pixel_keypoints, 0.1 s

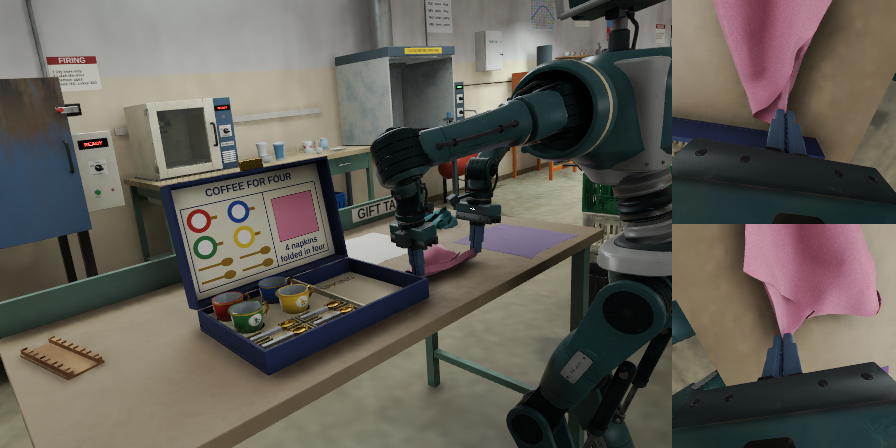R 374 63 1306, -1 98 18, -60 -15 79, 2. L 198 113 1179, 18 94 30, 61 14 -78, 2. Base. Camera 449, -10 -97 -24

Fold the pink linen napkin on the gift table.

R640456499639524501634523497 L573486499582557502577555497 B500500500
